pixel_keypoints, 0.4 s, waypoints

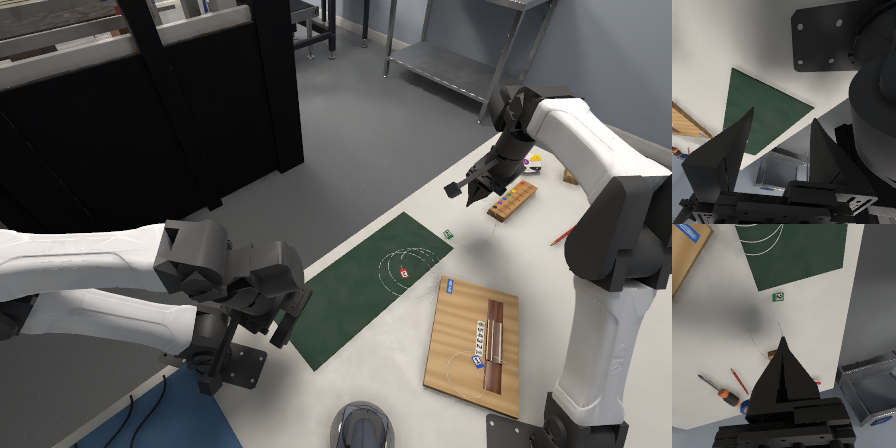R 293 -46 718, 3 47 88, -64 -67 37, 0. L -120 186 580, 24 40 88, -84 -37 39, 75. Camera 642, 0 -65 -76

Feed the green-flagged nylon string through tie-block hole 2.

R665419418643468440633461436 L397641499412636500453676499
